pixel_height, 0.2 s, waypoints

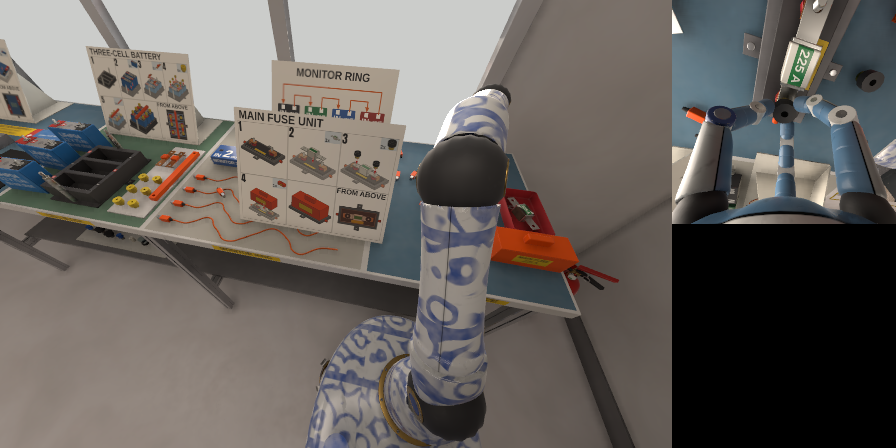R 317 478 483, 1 100 -1, -43 0 -90, 24, tips 0 -21 146, 20 9 147, -12 12 147. Base. Camera 541, 0 79 61, 100 0 0

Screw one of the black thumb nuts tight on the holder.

R445192064500479501502t500499500i502501500m500500499 B500500500
